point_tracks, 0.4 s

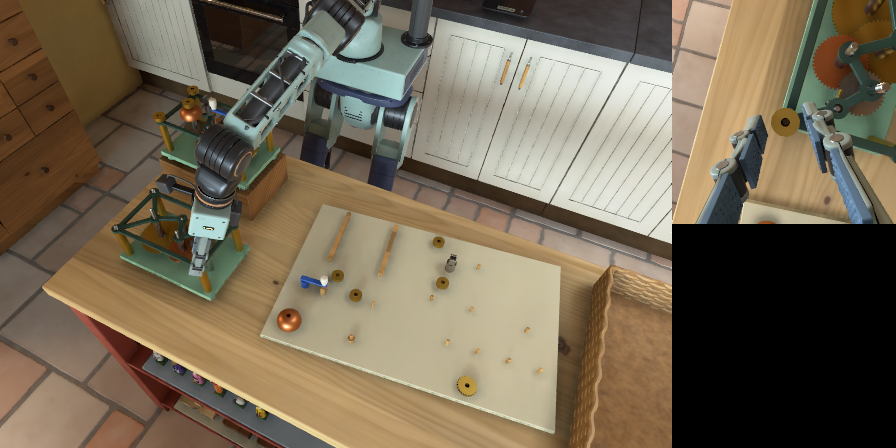R -268 64 897, -35 62 70, -8 -77 64, 38. Base. Camera 1703, 1 -63 -77
0: (207.2, 217.4, 0.812)
1: (195.8, 268.4, 0.878)
2: (199.1, 244.0, 0.915)
base: (0.000, 0.000, 0.000)

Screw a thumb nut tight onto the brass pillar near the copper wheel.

0: (202.5, 206.2, 0.831)
1: (205.1, 264.2, 0.886)
2: (188.7, 246.3, 0.913)
